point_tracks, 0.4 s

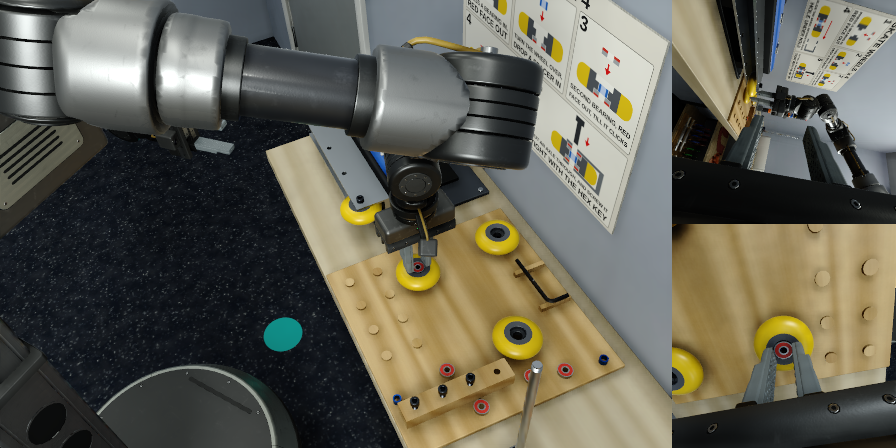R 129 58 1024, 13 66 74, -92 35 -15, 20. L -202 -156 1145, 91 22 -35, -13 -65 -75, 46. Camera 1605, -13 -66 -74
0: (413.3, 208.8, 0.934)
1: (427.3, 255.1, 1.027)
2: (404.8, 264.1, 1.021)
10: (166.2, 123.9, 1.187)
11: (216.4, 121.1, 1.121)
12: (226.0, 149.1, 1.170)

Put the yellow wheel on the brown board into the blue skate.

0: (413.5, 209.8, 0.936)
1: (425.5, 256.7, 1.027)
2: (406.9, 264.1, 1.022)
10: (166.2, 123.9, 1.187)
11: (216.5, 121.1, 1.121)
12: (226.1, 149.0, 1.170)
